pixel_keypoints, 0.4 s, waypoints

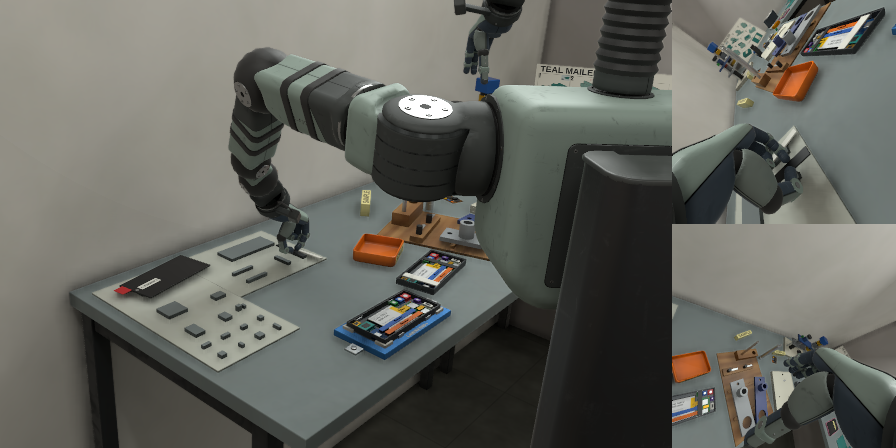R 253 -271 1256, -5 92 38, -9 -38 92, 81, tips 13 -10 103, 18 89 104, 3 90 105, -11 90 102. L -85 55 1382, -6 93 37, -57 28 -78, 2, tips 15 -27 90, 16 -47 92, 5 -37 55, -9 -34 50. Base. Camera 618, 5 -92 -38

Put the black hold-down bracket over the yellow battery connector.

R648171499647282499632267499 L501462454492553455497549452t500495498i501504498m500500499r500499499 B500500500
